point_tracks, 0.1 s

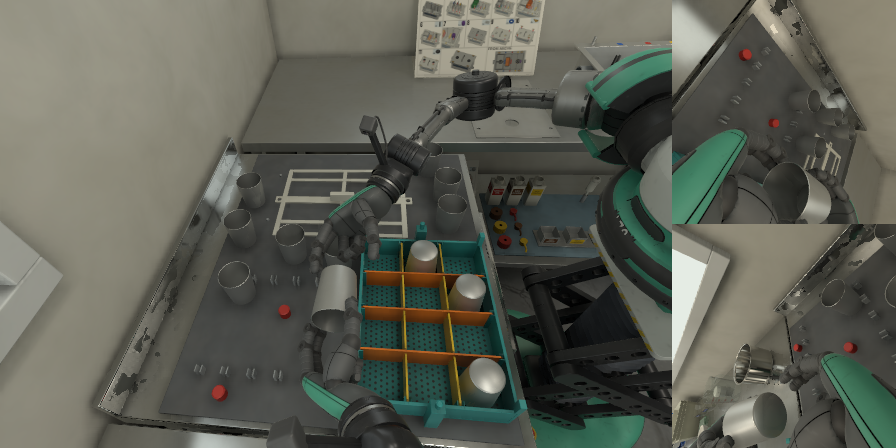R 13 54 513, -7 77 -64, -83 30 46, 80, tips 15 -1 124, 24 94 126, 6 94 126, -10 40 66, -21 39 59. L -2 121 454, 10 -72 68, 59 -51 -62, 51, tips 15 -14 124, 24 -79 125, 7 -80 125, -10 -42 56, -22 -41 51. Base. Camera 624, -7 -66 -74
0: (347.7, 200.4, 0.590)
1: (373.6, 250.1, 0.490)
2: (316.3, 267.6, 0.536)
3: (0.015, -0.001, 0.124)
4: (0.024, 0.094, 0.126)
5: (0.006, 0.094, 0.126)
6: (-0.010, 0.040, 0.066)
7: (-0.021, 0.039, 0.059)
10: (322.5, 417.3, 0.372)
11: (350.4, 306.0, 0.432)
12: (318.2, 324.7, 0.476)
13: (0.015, -0.014, 0.124)
14: (0.024, -0.079, 0.125)
15: (0.007, -0.080, 0.125)
16: (-0.010, -0.042, 0.056)
17: (-0.022, -0.041, 0.051)
base: (0.000, 0.000, 0.000)

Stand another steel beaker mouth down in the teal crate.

0: (346.3, 203.5, 0.587)
1: (371.1, 252.3, 0.485)
2: (313.8, 270.1, 0.531)
4: (0.024, 0.095, 0.126)
6: (-0.010, 0.040, 0.065)
10: (326.1, 413.5, 0.377)
11: (348.7, 304.9, 0.438)
12: (323.8, 319.1, 0.474)
13: (0.016, -0.036, 0.121)
14: (0.023, -0.068, 0.124)
15: (0.006, -0.068, 0.122)
16: (-0.010, -0.042, 0.057)
17: (-0.021, -0.041, 0.051)
